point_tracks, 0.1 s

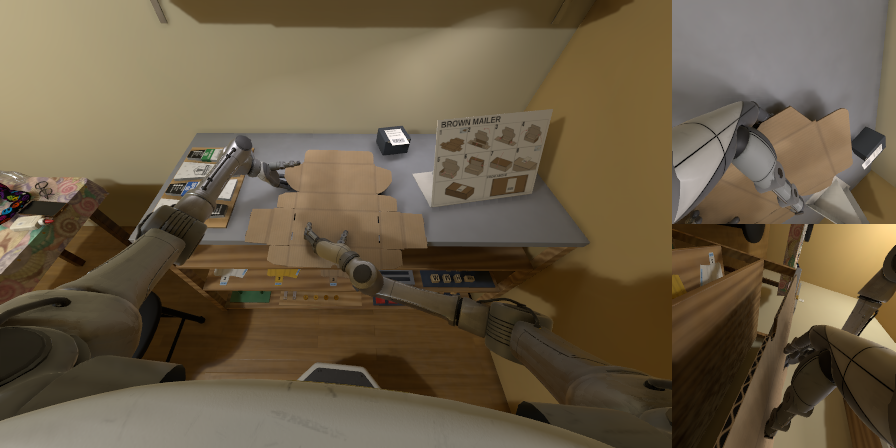R -29 32 798, 0 -56 83, -99 -11 -7, 104, tips 9 -10 133, 25 112 135, 6 112 136, -11 113 131. L -142 -196 884, 99 -10 11, 6 -39 -92, 104, tips 9 10 133, 25 -108 136, 6 -112 136, -11 -113 131. Base. Head 5 53. Camera 1492, 0 -60 -80
0: (325.4, 256.2, 0.698)
1: (344.6, 234.2, 0.802)
2: (308.3, 230.4, 0.793)
3: (0.009, -0.010, 0.133)
4: (0.025, 0.112, 0.135)
5: (0.006, 0.112, 0.136)
6: (-0.011, 0.113, 0.131)
10: (264.6, 173.3, 0.870)
11: (295.7, 160.4, 0.827)
12: (298.6, 180.0, 0.940)
13: (0.009, 0.010, 0.133)
14: (0.025, -0.108, 0.136)
15: (0.006, -0.112, 0.136)
16: (-0.011, -0.113, 0.131)
base: (0.000, 0.000, 0.000)
head: (0.089, 0.921)

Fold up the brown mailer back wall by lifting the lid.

0: (325.7, 257.5, 0.704)
1: (344.6, 235.5, 0.808)
2: (308.6, 231.9, 0.799)
4: (0.025, 0.113, 0.135)
10: (263.1, 171.4, 0.861)
11: (293.4, 160.5, 0.805)
12: (298.3, 177.5, 0.923)
14: (0.024, -0.106, 0.136)
15: (0.006, -0.112, 0.135)
head: (0.091, 0.920)
